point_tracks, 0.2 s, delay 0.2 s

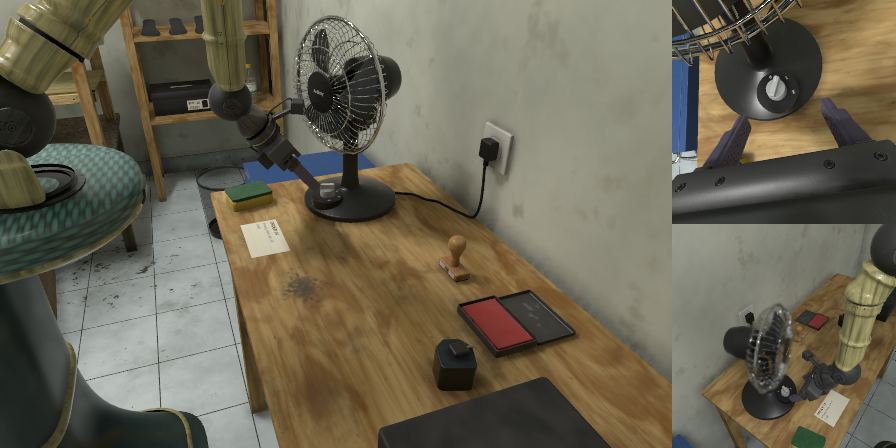R -65 -100 1007, 56 55 62, 42 46 -78, 84. Camera 533, 0 -86 -52
0: (266.6, 136.6, 0.932)
1: (294.9, 165.4, 1.048)
2: (313.6, 184.7, 0.967)

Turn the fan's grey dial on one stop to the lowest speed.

0: (252.3, 121.1, 0.881)
1: (268.9, 157.6, 1.008)
2: (297.3, 181.3, 0.912)
